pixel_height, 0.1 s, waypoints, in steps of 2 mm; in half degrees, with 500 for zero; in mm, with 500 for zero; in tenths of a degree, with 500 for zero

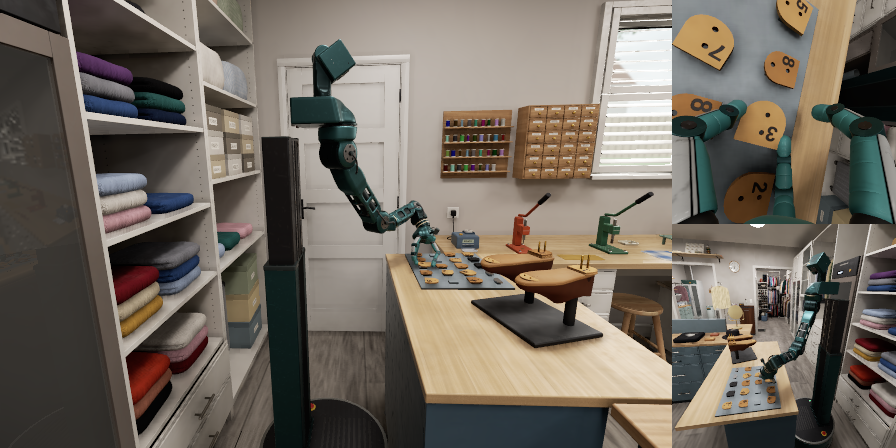R 349 471 1413, -27 83 -49, -95 -14 28, 64, tips 0 -57 152, 39 23 153, -16 9 153. Base. Camera 1433, 0 21 98, 100 2 0

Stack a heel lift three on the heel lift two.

R429252501502533498486t500513499i500500499m510494495 B500500500
